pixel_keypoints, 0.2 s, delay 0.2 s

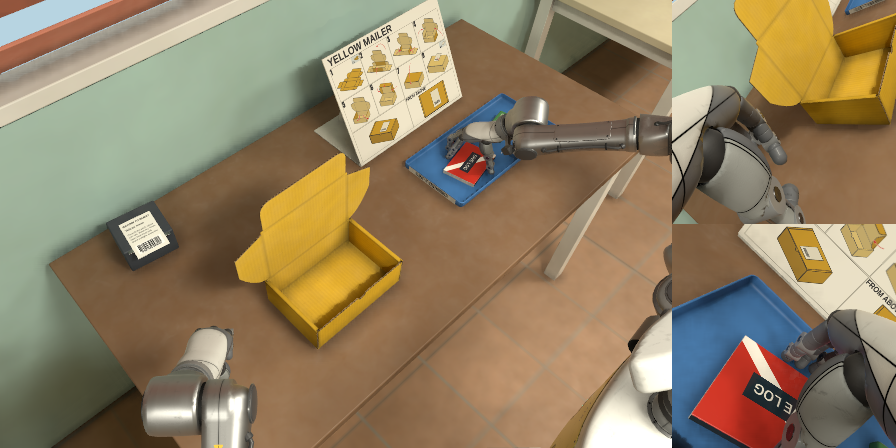R 355 -164 1516, 0 61 79, -81 -46 36, 103, tips 9 -9 133, 25 109 136, 6 111 135, -12 112 131. L -189 246 982, 1 49 87, -4 87 -49, 10, tips 17 -32 122, 18 -70 124, 7 -47 80, -11 -43 71. Base. Camera 1901, 0 -61 -79

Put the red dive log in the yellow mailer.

R640357501651420502613393499t501506501i500498500m500495500r500494500 L377679500389723501390701499t500500500i500500500m500500500r500500500 B500500500
